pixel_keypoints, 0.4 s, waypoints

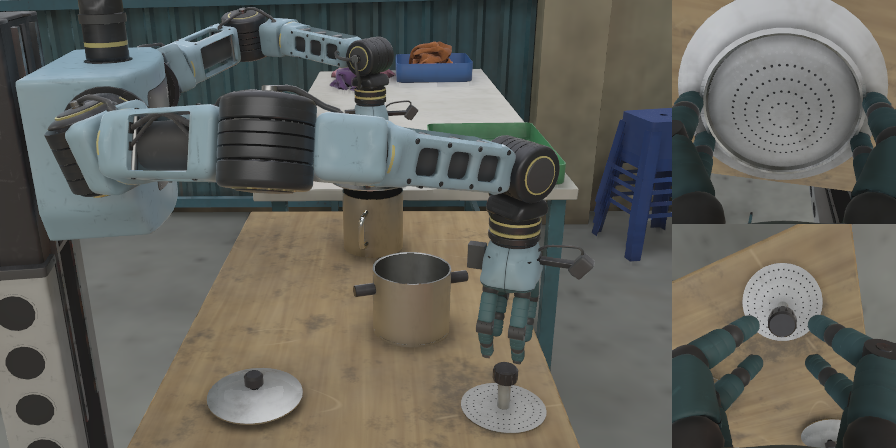R 213 143 880, 3 94 35, -41 33 -85, 36, tips 19 -26 131, 19 26 131, -19 26 131, -19 -26 131. L 69 -103 1382, 3 93 36, 12 35 -93, 112, tips 19 67 130, 19 -69 129, -19 -68 130, -19 66 130. Base. Camera 557, -3 -93 -36

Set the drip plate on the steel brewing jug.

R675537499674653501664688497t500500500i500500501m500500501r500500501 L533338503540442504529414500t499480505i501530506m501526506r501475505 B500500500
